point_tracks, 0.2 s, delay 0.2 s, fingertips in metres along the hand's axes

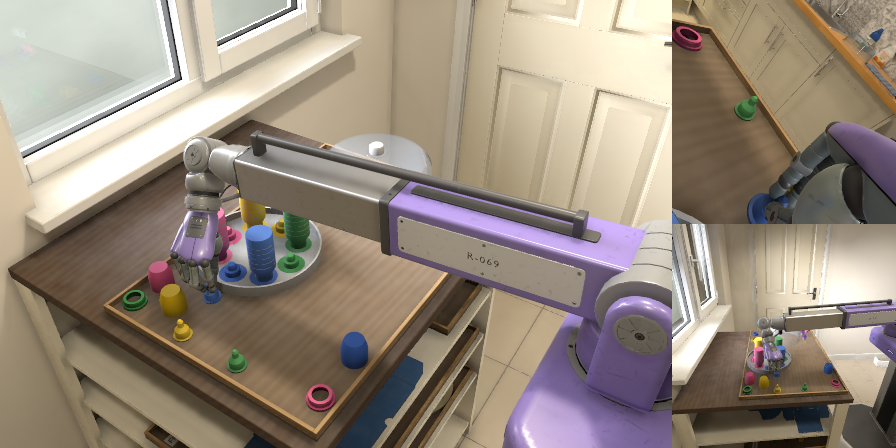R -230 108 1160, 3 79 61, -19 60 -78, 2, tips 15 40 121, 21 57 121, 4 57 123, -13 53 120, -28 54 107. Base. Camera 856, -3 -79 -61
0: (199.5, 230.5, 1.087)
1: (211.8, 277.9, 1.169)
2: (207.6, 286.1, 1.151)
3 thumb: (0.015, 0.040, 0.121)
4 index: (0.021, 0.057, 0.121)
5 middle: (0.004, 0.057, 0.123)
6 ring: (-0.013, 0.053, 0.120)
7 little: (-0.028, 0.054, 0.107)
base: (0.000, 0.000, 0.000)

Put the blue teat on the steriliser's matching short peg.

0: (208.6, 180.0, 1.083)
1: (218.9, 230.9, 1.165)
2: (214.3, 237.5, 1.150)
3 thumb: (0.016, 0.048, 0.117)
4 index: (0.020, 0.052, 0.120)
5 middle: (0.004, 0.053, 0.121)
7 little: (-0.028, 0.055, 0.107)
